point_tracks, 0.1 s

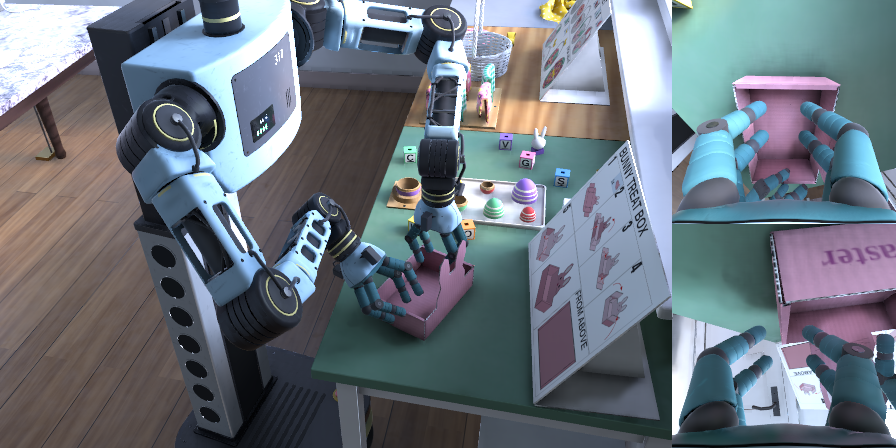R 118 146 1194, 69 72 6, 59 -62 52, 37, tips 19 -26 131, 19 27 131, -19 34 131, -19 -21 130. L 195 62 1282, 7 80 59, 79 32 -52, 35, tips 18 25 132, 19 -26 132, -19 -26 132, -19 25 132. Base. Camera 1648, -7 -80 -60
0: (354.4, 256.2, 1.186)
1: (391.7, 314.3, 1.179)
2: (408.5, 293.0, 1.209)
3: (0.019, -0.026, 0.131)
4: (0.019, 0.027, 0.131)
5: (-0.019, 0.034, 0.131)
6: (-0.019, -0.021, 0.130)
10: (436.7, 204.2, 1.210)
11: (447.9, 259.5, 1.267)
12: (423.4, 249.9, 1.296)
13: (0.018, 0.025, 0.132)
14: (0.019, -0.026, 0.132)
15: (-0.019, -0.026, 0.132)
16: (-0.019, 0.025, 0.132)
base: (0.000, 0.000, 0.000)

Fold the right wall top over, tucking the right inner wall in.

0: (358.4, 246.7, 1.144)
1: (391.4, 308.0, 1.156)
2: (408.0, 285.9, 1.186)
5: (-0.019, 0.026, 0.131)
6: (-0.019, -0.026, 0.132)
10: (448.6, 179.6, 1.212)
11: (456.0, 237.3, 1.267)
12: (431.8, 229.0, 1.292)
14: (0.019, -0.025, 0.132)
15: (-0.019, -0.025, 0.132)
16: (-0.019, 0.024, 0.132)
